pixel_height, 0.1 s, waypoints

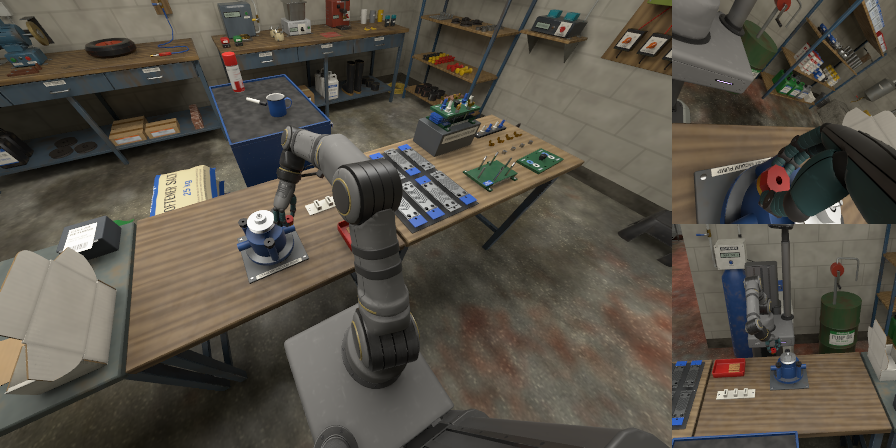R -138 498 421, -1 100 0, -46 0 -89, 23, tips 13 21 104, 20 56 105, 6 57 105. Base. Camera 659, 0 78 63, 100 0 0

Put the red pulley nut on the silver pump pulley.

R271211190499496501485t502516496i499493498m499492497 B500499500
